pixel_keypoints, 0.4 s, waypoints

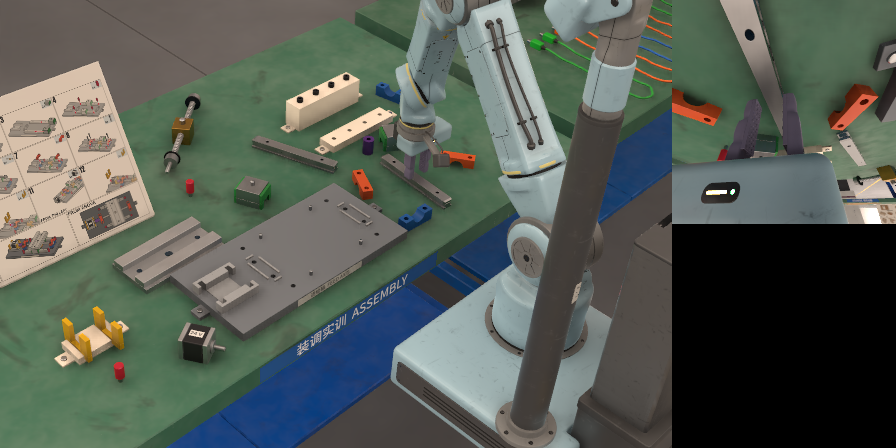R 142 -100 2000, -4 77 63, -77 38 -52, 27. Base. Camera 1217, 4 -77 -63

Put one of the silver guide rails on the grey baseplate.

R579355507583426506565439506 B500500500
